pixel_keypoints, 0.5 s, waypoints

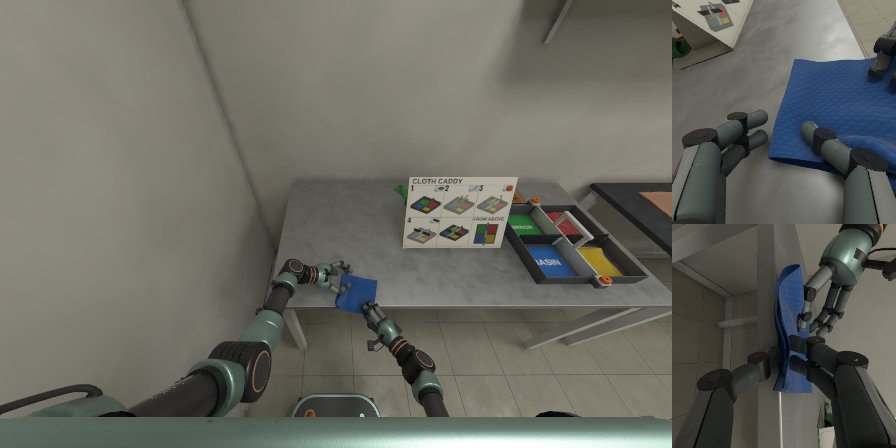R 100 297 786, -54 -43 73, 0 -86 -51, 2, tips 0 -9 143, 12 10 145, -12 10 145. L 44 203 848, 80 20 57, 1 94 -33, 32, tips 0 25 145, 12 -24 146, -12 -24 147. Base. Head 0 49. Camera 1595, 0 -66 -75

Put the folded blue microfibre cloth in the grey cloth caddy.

R551664503527625499528621506t500515493i500488495m500487495 L472572447501590447500563453t500501500i500500500m500500500 B500500500
